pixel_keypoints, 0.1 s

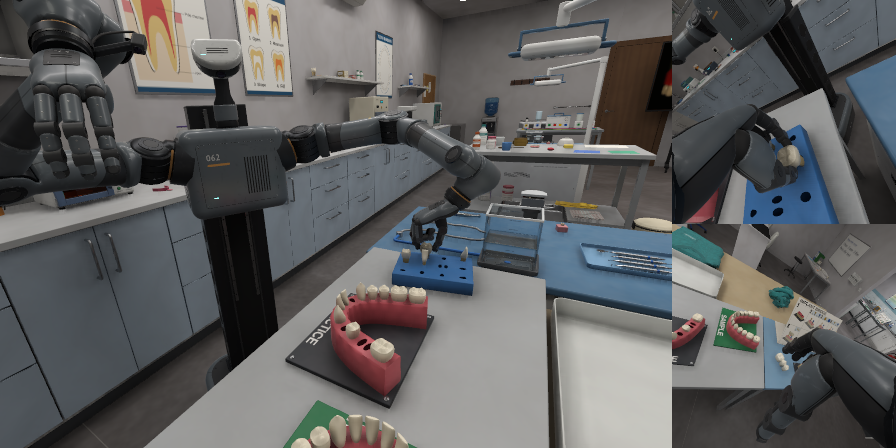R -298 -84 409, 4 94 34, 49 27 -83, 96, tips 17 -13 122, 29 106 123, 6 107 125, -18 107 121. L 238 58 837, 3 94 34, 98 4 -17, 14, tips 16 -25 123, 25 -67 125, 6 -44 71, -13 -40 63. Base. Camera 410, -5 -94 -33

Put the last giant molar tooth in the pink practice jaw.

R240246500 L592452487593519489585519486t502491498i499509498m500500497r500500497
